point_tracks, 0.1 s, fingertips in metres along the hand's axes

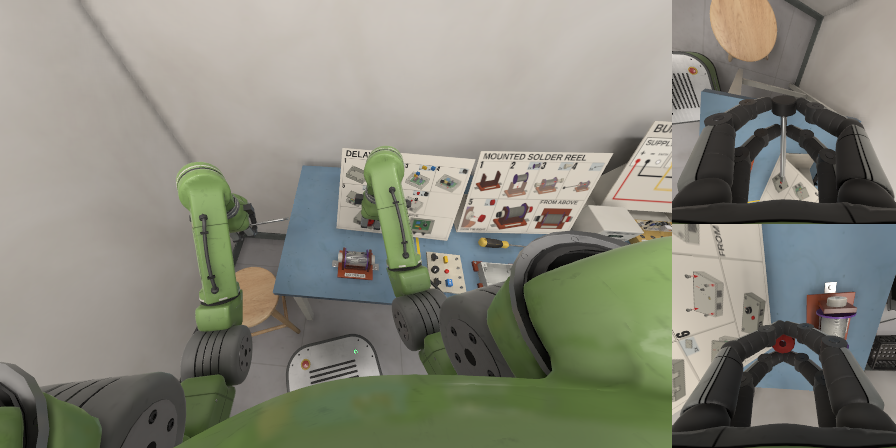R 105 -10 696, 2 42 91, -14 90 -41, 0, tips 19 -4 146, 18 4 146, -18 2 145, -18 -4 145. L -256 4 647, -7 27 96, -20 -95 25, 22, tips 18 19 146, 18 -19 146, -18 -9 147, -18 9 146. Base. Head -13 57. Camera 748, 0 -54 -84
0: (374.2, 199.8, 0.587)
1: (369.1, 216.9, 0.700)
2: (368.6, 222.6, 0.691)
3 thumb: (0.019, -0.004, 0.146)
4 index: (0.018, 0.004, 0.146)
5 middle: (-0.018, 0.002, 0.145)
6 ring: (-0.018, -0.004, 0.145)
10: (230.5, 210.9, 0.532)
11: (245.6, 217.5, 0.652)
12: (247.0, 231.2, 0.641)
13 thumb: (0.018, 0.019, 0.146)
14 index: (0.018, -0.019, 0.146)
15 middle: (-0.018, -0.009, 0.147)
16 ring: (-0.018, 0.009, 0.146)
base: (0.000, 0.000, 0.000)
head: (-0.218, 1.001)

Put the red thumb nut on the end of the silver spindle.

0: (374.1, 199.9, 0.586)
1: (369.0, 216.9, 0.699)
2: (368.5, 222.7, 0.691)
3 thumb: (0.018, 0.003, 0.143)
4 index: (0.018, -0.005, 0.141)
5 middle: (-0.018, -0.006, 0.141)
6 ring: (-0.018, 0.004, 0.141)
10: (230.2, 211.0, 0.531)
11: (245.7, 220.0, 0.650)
12: (246.6, 228.8, 0.643)
13 thumb: (0.018, 0.005, 0.141)
14 index: (0.018, -0.002, 0.140)
15 middle: (-0.018, 0.010, 0.138)
16 ring: (-0.018, -0.010, 0.136)
base: (-0.015, 0.003, -0.112)
